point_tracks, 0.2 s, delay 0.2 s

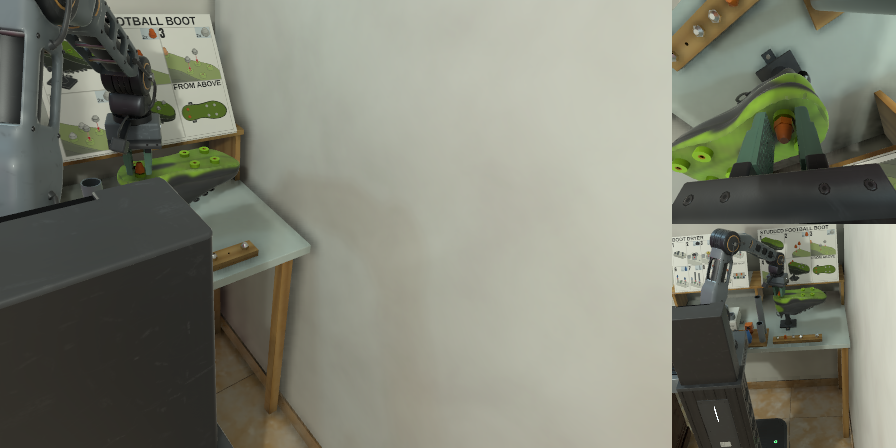R -404 -120 915, -13 81 57, -95 7 -32, 24. Base. Camera 689, 14 -81 -57
0: (130.8, 109.0, 0.846)
1: (149.9, 164.5, 0.922)
2: (126.6, 165.0, 0.908)
base: (0.000, 0.000, 0.000)

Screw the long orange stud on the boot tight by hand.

0: (130.9, 109.0, 0.846)
1: (149.4, 163.0, 0.927)
2: (127.0, 166.7, 0.903)
